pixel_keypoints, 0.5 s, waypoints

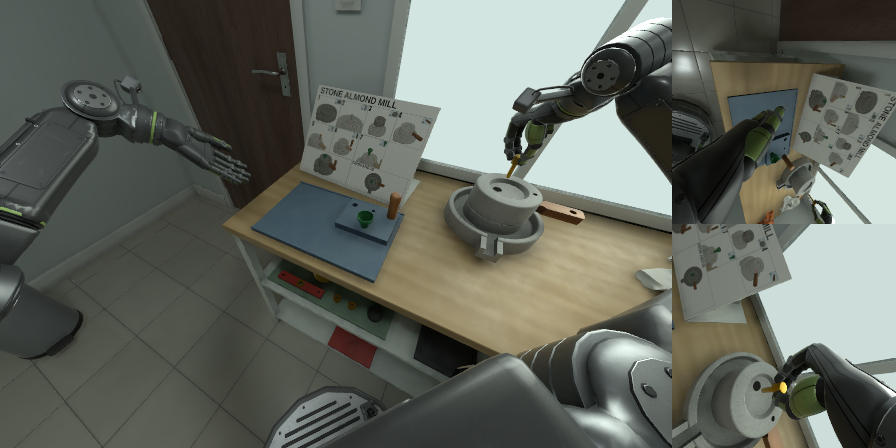R 406 -150 498, 26 67 69, -4 -71 70, 9, tips 15 34 124, 24 59 125, 6 58 126, -10 42 56, -22 41 51. L -209 -189 491, 96 -23 16, 3 -49 -87, 30, tips 56 -104 75, 27 -144 97, 4 -154 102, -18 -145 97, -40 -124 85. Base. Camera 477, 0 -70 -71

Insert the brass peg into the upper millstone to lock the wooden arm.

R740335527719420524713412510t500513496i499493498m500493497r500500501l501499500 L346384500402357506408381494t500500500i500501500m500500500r500500500l500500500 B500500500
